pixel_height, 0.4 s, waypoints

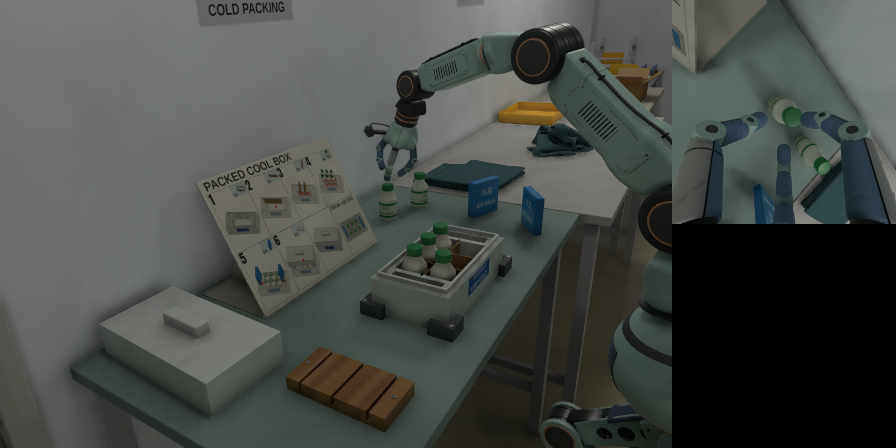R 125 414 1372, -24 93 27, 34 -18 92, 44, tips 0 -30 146, 26 15 146, -26 15 147. Base. Camera 566, -2 38 93, 100 6 0

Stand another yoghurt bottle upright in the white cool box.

R387172137501502501500t500500500i500500500m500500500
